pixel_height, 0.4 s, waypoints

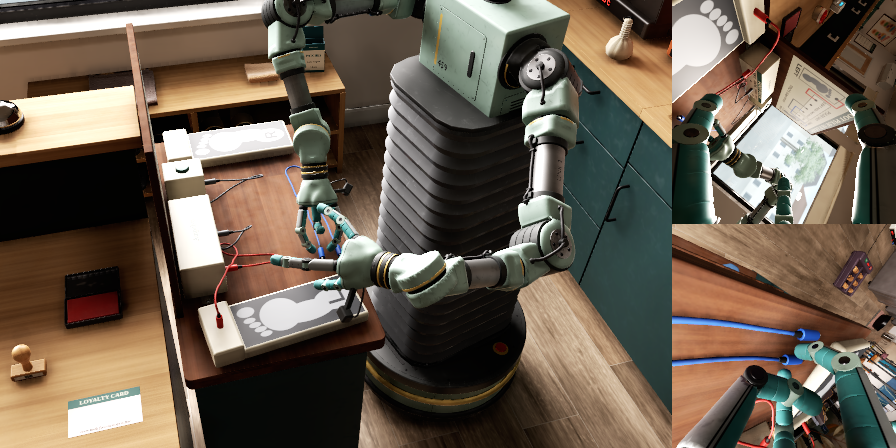R -4 1109 1115, 10 81 -58, 14 -58 -80, 33, tips 0 28 102, 20 11 147, -19 12 147. L -24 891 879, -81 28 52, -59 -42 -69, 142, tips 0 82 147, 71 -41 147, -71 -41 147. Base. Camera 1122, 2 68 73, 100 -3 0

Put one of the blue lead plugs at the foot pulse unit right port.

R319245011499500499491t500500500i491495498m509494498 L307251231 B500500500
